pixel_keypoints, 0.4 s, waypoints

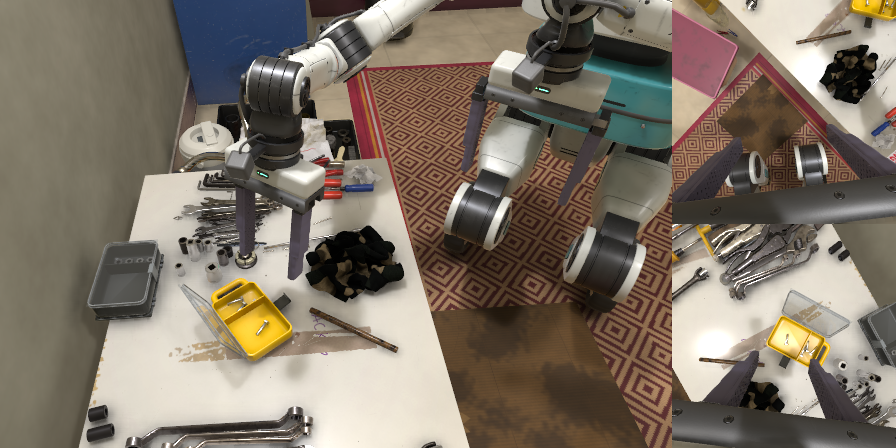R -96 48 720, -11 80 59, -85 -38 36, 76. L 253 -67 695, 1 69 72, -86 -37 36, 128. Camera 707, -1 -69 -72

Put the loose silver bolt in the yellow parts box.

R437444501476578487396518514 L701319500
